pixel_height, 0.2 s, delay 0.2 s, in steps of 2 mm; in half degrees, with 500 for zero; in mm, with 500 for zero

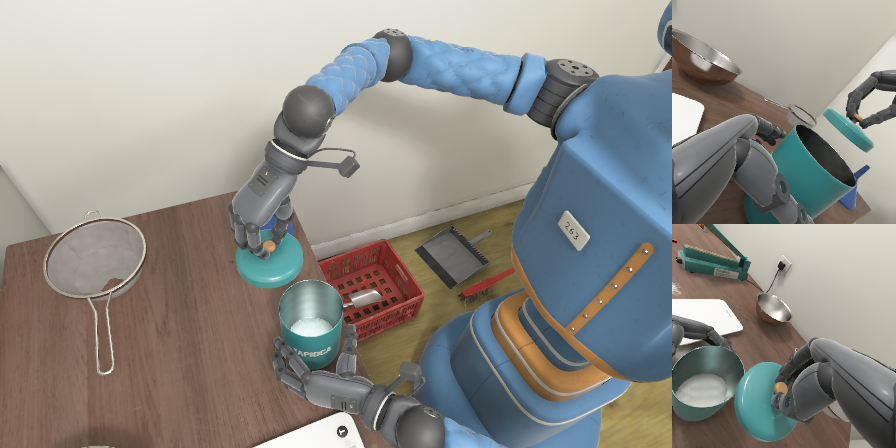R -89 532 415, 0 100 0, -73 0 -69, 10, tips 17 32 123, 25 60 125, 6 56 124, -13 52 121. L -12 658 312, -28 26 92, 96 0 29, 96, tips 17 19 119, 29 -106 123, 6 -106 124, -18 -104 121. Camera 1491, 3 76 66, 100 -4 0

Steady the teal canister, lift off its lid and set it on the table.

R253251445500505500490t508539480i498473488m500487493r500500500 L321351441500500500500t500518487i502476483m500476484r497475484
